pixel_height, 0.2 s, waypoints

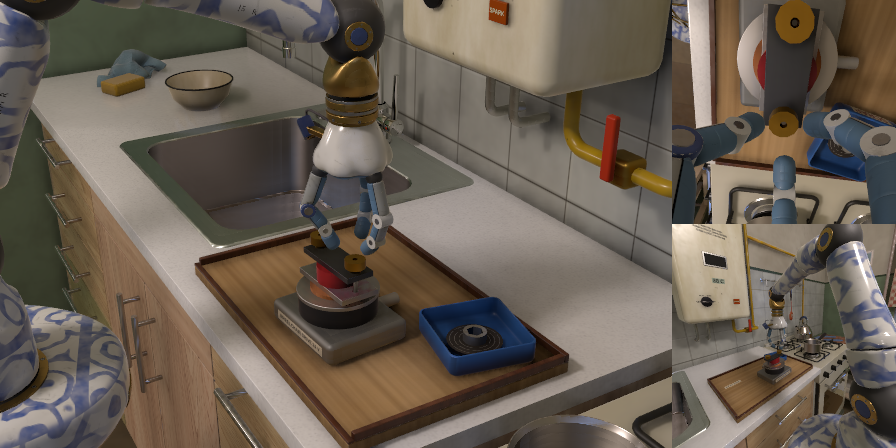R 12 494 972, 0 100 0, 99 0 14, 33, tips 0 -25 147, 21 12 147, -21 13 146. Base. Camera 660, -1 44 90, 100 2 0

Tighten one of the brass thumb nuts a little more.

R353237164500499500499t500500500i500499500m500500500
